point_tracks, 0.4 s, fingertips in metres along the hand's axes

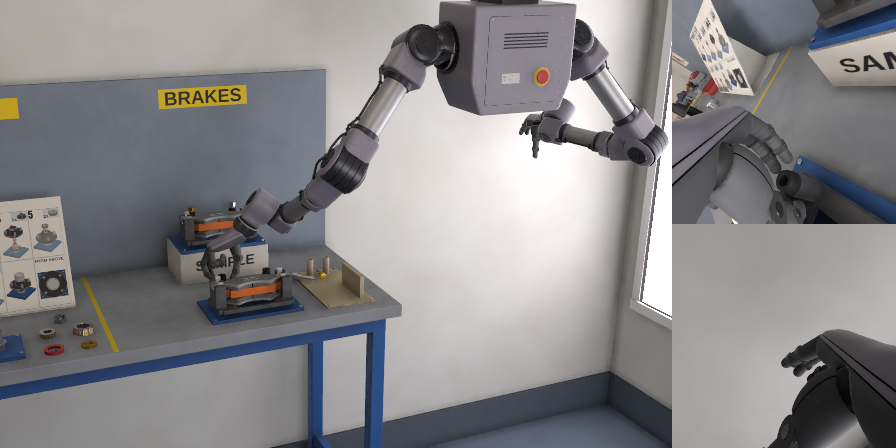R 614 -257 2781, -7 73 68, -13 -69 71, 96, tips 15 -12 123, 26 105 124, 5 106 125, -16 106 122, -40 102 103. L -300 137 2326, -3 99 16, 99 4 -10, 39, tips 14 -21 124, 23 -76 125, 5 -73 125, -11 -40 64, -27 -38 57. Base. Camera 1783, 1 -95 -31
0: (537.6, 111.0, 2.699)
1: (534.3, 153.3, 2.740)
2: (523.6, 130.6, 2.822)
3 thumb: (0.015, -0.012, 0.123)
4 index: (0.026, 0.105, 0.124)
5 middle: (0.005, 0.106, 0.125)
6 ring: (-0.016, 0.106, 0.122)
7 little: (-0.040, 0.102, 0.103)
10: (222.0, 230.1, 2.307)
11: (232.6, 275.3, 2.323)
12: (210.8, 274.2, 2.329)
13 thumb: (0.014, -0.021, 0.124)
14 index: (0.023, -0.076, 0.125)
15 middle: (0.005, -0.073, 0.125)
16 ring: (-0.011, -0.040, 0.064)
17 little: (-0.027, -0.038, 0.057)
base: (0.000, 0.000, 0.000)

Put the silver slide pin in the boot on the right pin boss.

10: (221.9, 216.4, 2.298)
11: (232.1, 261.8, 2.315)
12: (211.0, 260.7, 2.320)
13 thumb: (0.015, -0.021, 0.124)
14 index: (0.023, -0.072, 0.125)
16 ring: (-0.011, -0.040, 0.065)
17 little: (-0.027, -0.037, 0.060)
